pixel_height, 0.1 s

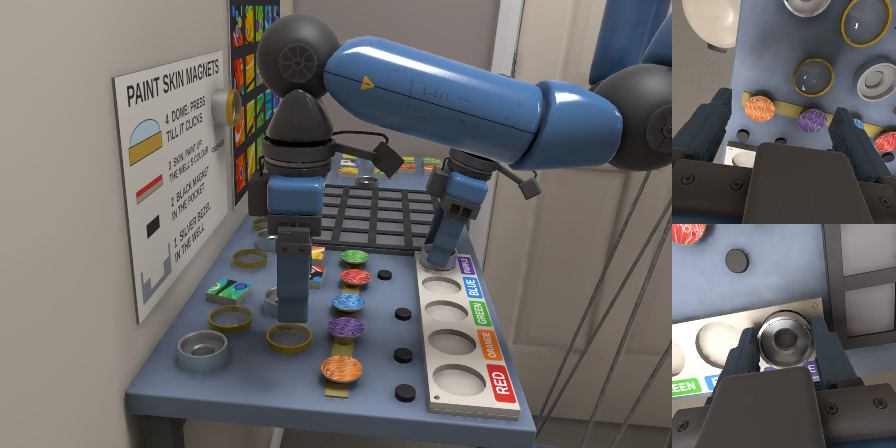R 163 329 757, -25 97 2, 9 0 100, 50. L -30 269 513, 0 100 0, -1 0 100, 94. Base. Camera 362, 1 36 93, 100 -4 0

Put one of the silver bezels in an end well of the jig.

R435252025500500500492 L295283093 B500500500
